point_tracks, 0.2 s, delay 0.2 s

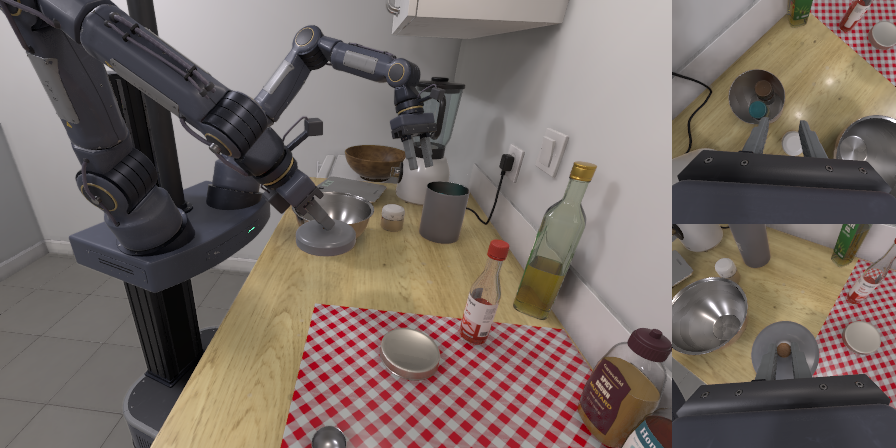R -23 -8 616, 52 57 63, 49 41 -77, 19. L 214 -152 867, 21 98 6, -84 21 -50, 43. Camera 430, 5 -89 -44
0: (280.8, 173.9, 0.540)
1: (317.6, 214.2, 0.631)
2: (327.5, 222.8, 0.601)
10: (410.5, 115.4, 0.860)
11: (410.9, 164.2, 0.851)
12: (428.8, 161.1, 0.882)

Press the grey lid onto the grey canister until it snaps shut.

0: (332.4, 153.1, 0.578)
1: (366.0, 194.4, 0.658)
2: (371.5, 198.1, 0.643)
10: (372.5, 106.5, 0.912)
11: (377.2, 152.1, 0.901)
12: (392.3, 148.8, 0.940)
